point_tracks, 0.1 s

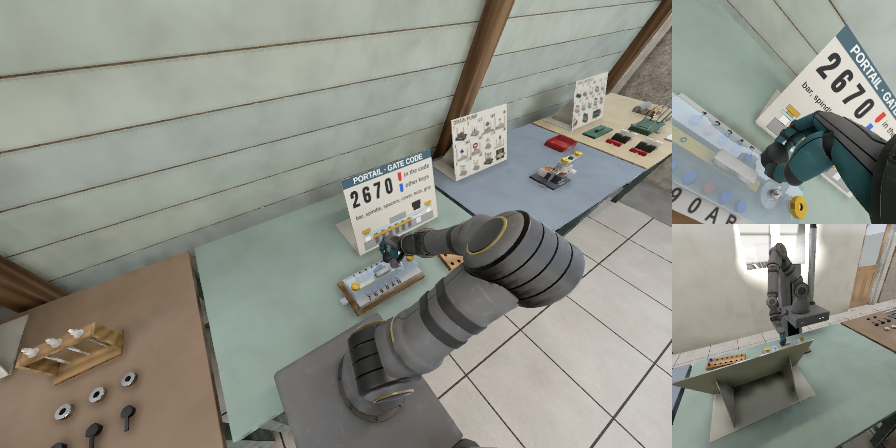R 172 105 787, 0 68 74, -38 -68 62, 27, tips 13 20 104, 20 59 106, 5 60 105. Base. Camera 764, 0 -68 -74
0: (393.6, 231.1, 0.699)
1: (390.5, 260.2, 0.773)
2: (383.2, 249.3, 0.802)
3: (0.013, 0.020, 0.104)
4: (0.020, 0.059, 0.106)
5: (0.005, 0.060, 0.105)
base: (0.000, 0.000, 0.000)

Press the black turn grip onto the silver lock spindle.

0: (408.7, 231.3, 0.701)
1: (403.1, 258.5, 0.780)
2: (398.2, 250.9, 0.800)
3: (0.014, 0.039, 0.099)
4: (0.018, 0.048, 0.103)
5: (0.005, 0.051, 0.102)
